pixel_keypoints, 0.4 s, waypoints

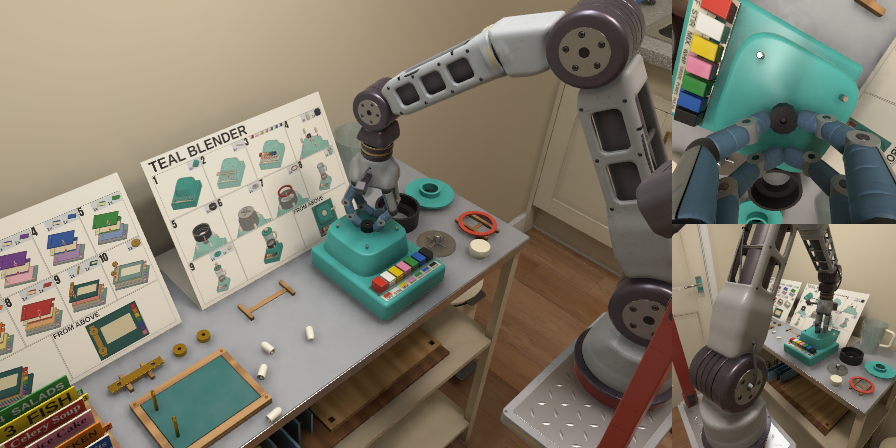R 69 -14 1295, -4 78 62, -94 -24 25, 21, tips 19 -18 147, 18 19 147, -18 6 142, -18 -7 143. Base. Camera 924, 2 -77 -63

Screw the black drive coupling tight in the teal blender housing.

R542416496541495496533487498t500512496i500484494m500498499r500503499 B500500500
